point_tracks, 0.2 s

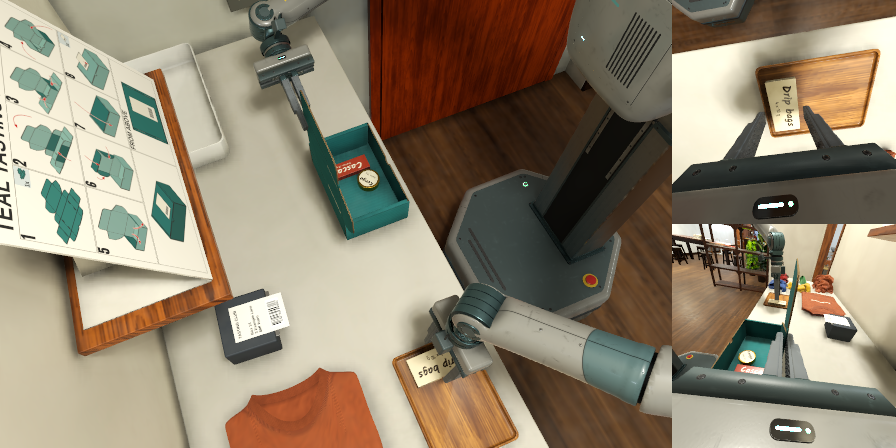R -62 -224 1126, 39 91 -12, -92 37 -12, 6. L 206 263 1002, -6 50 87, 37 82 -44, 71. Base. Camera 1887, -7 -45 -89
0: (286.6, 74.1, 1.140)
1: (312.3, 119.8, 1.128)
2: (301.6, 123.8, 1.124)
10: (455.6, 338.1, 0.898)
11: (450.6, 378.4, 0.982)
12: (429.3, 335.4, 1.022)
base: (0.000, 0.000, 0.000)

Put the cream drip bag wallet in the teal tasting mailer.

0: (286.7, 74.6, 1.142)
1: (311.2, 120.8, 1.130)
2: (302.8, 123.9, 1.128)
10: (453.5, 341.9, 0.923)
11: (448.6, 380.9, 1.007)
12: (427.9, 338.8, 1.047)
